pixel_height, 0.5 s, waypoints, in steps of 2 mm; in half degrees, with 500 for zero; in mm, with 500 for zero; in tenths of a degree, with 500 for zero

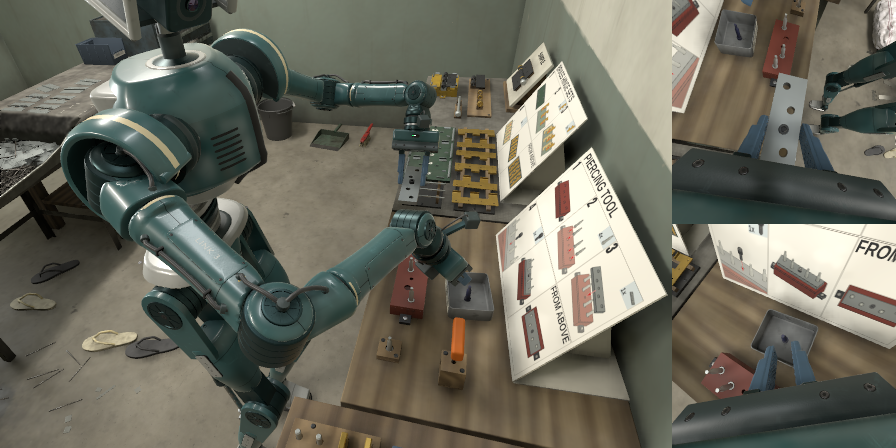R 213 625 611, 53 81 25, 45 -1 -89, 22. L 155 583 901, -14 82 -55, -97 1 26, 44. Base. Camera 1548, -4 62 78, 100 6 0

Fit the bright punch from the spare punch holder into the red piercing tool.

R383321456501518501500 L411179483500500500486
